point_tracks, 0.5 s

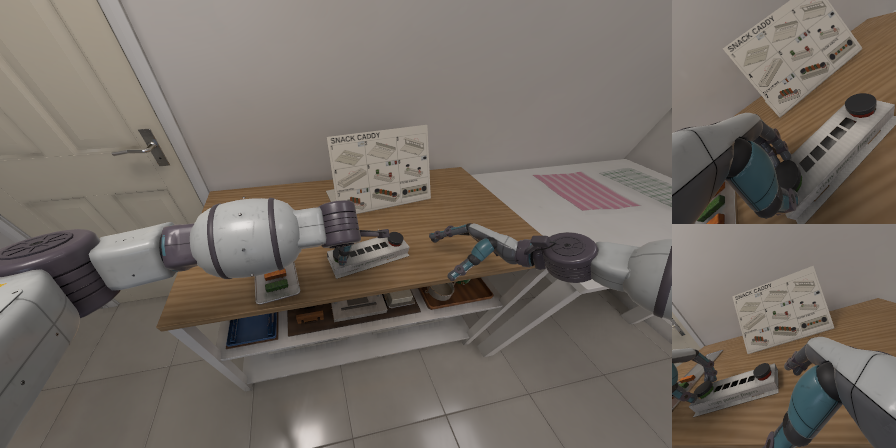R 312 86 646, -77 48 43, -1 -68 73, 119, tips 21 -14 152, 30 128 154, 6 130 155. L 15 82 685, 0 73 69, 10 68 -72, 45, tips 21 -23 153, 34 -88 155, 9 -88 154. Camera 1389, 0 -73 -68
0: (487.2, 233.9, 0.594)
1: (452.6, 273.3, 0.595)
2: (435.0, 235.5, 0.697)
3: (0.021, -0.014, 0.152)
4: (0.030, 0.128, 0.154)
5: (0.006, 0.130, 0.155)
10: (340.2, 221.1, 0.603)
11: (341.1, 258.3, 0.662)
12: (338.5, 241.9, 0.709)
13: (0.021, -0.023, 0.153)
14: (0.034, -0.088, 0.155)
15: (0.009, -0.088, 0.154)

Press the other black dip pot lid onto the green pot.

0: (487.1, 234.0, 0.594)
1: (452.5, 273.3, 0.595)
2: (435.0, 235.5, 0.697)
4: (0.030, 0.129, 0.154)
5: (0.006, 0.130, 0.154)
10: (340.2, 221.4, 0.603)
11: (341.3, 260.3, 0.658)
12: (338.3, 240.7, 0.714)
13: (0.021, -0.018, 0.153)
14: (0.034, -0.096, 0.155)
15: (0.009, -0.096, 0.154)
